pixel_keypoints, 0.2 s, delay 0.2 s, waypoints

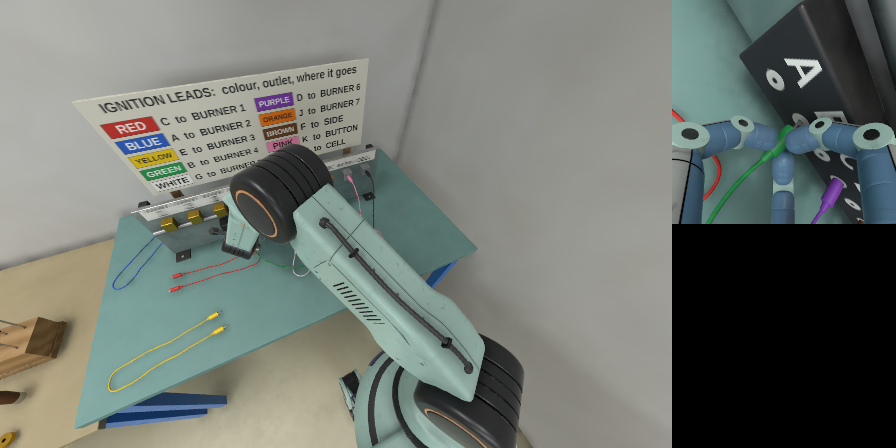R -325 35 818, -32 -5 95, 65 -74 18, 10, tips 0 -14 132, 9 5 131, -12 6 132. Base. Camera 1547, 0 -62 -78

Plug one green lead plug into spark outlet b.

R408521494409518496413512494t500507495i501500501m506493494 B500500500
